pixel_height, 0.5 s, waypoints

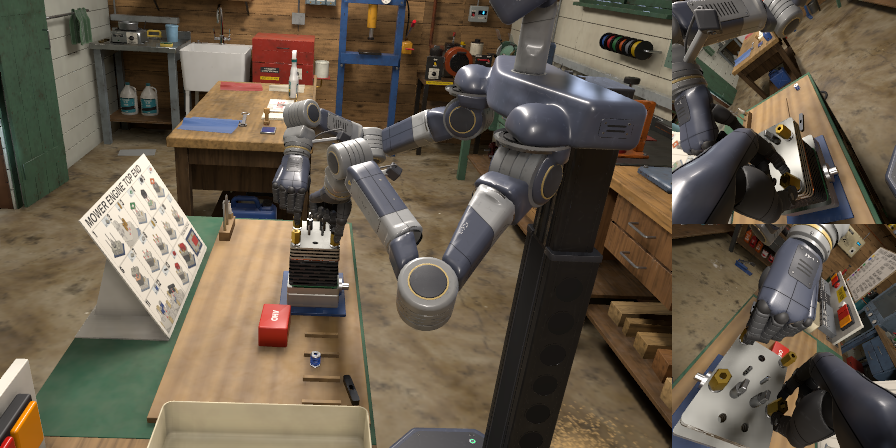R -58 524 1201, 0 100 1, -11 1 -99, 4, tips 14 33 124, 16 60 125, 6 44 68, -10 40 61, -21 40 55. L 28 524 1119, 0 100 0, 27 0 -96, 3, tips 15 -34 123, 16 -62 124, 6 -44 68, -10 -41 60, -21 -41 55. Base. Camera 722, 2 41 91, 100 -6 0

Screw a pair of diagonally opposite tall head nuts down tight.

R297216197499575500499t500500500i499500500m500500499r500500498l500500499 L334233198501576500499t500501500i499500500m500500498r500500498l500500499 B500500500
